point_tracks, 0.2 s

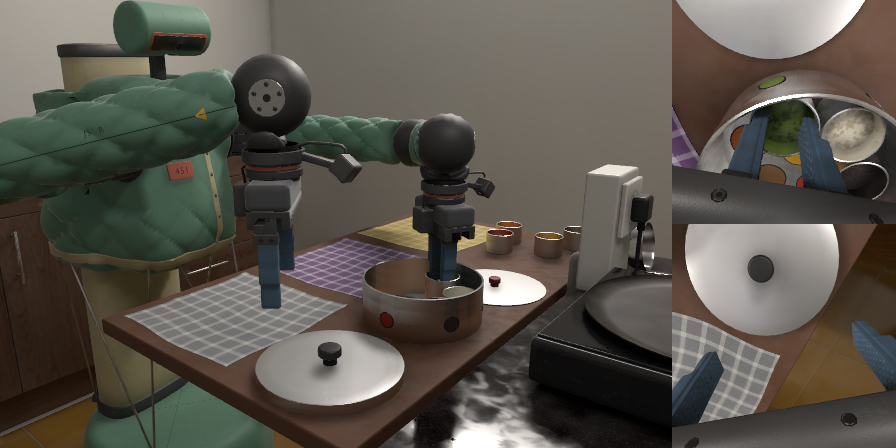R -67 63 666, 2 96 26, -5 27 -96, 110. L 166 82 893, 2 97 26, 30 24 -92, 27. Base. Camera 1146, -2 -97 -26
0: (273.6, 175.6, 0.634)
1: (285.7, 258.3, 0.729)
2: (269.4, 297.9, 0.603)
10: (442.7, 200.5, 0.861)
11: (447.5, 279.7, 0.871)
12: (433.6, 270.0, 0.914)
base: (0.000, 0.000, 0.000)

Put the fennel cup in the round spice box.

10: (442.7, 204.1, 0.863)
11: (448.4, 283.8, 0.870)
12: (432.9, 272.7, 0.918)
